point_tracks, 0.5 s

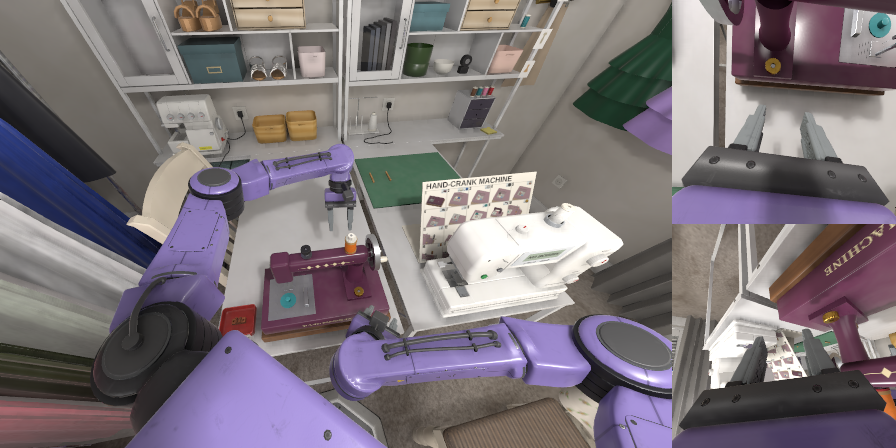R 110 232 550, 37 3 93, -85 -39 35, 50. L 15 6 735, 2 90 43, -100 4 -4, 50. Base. Camera 720, 0 -68 -74
0: (368.9, 340.0, 0.438)
1: (393.5, 325.4, 0.538)
2: (367.1, 310.1, 0.562)
10: (339.1, 189.5, 0.683)
11: (328.8, 225.2, 0.734)
12: (350.0, 224.4, 0.736)
base: (0.000, 0.000, 0.000)

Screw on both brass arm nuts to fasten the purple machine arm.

done
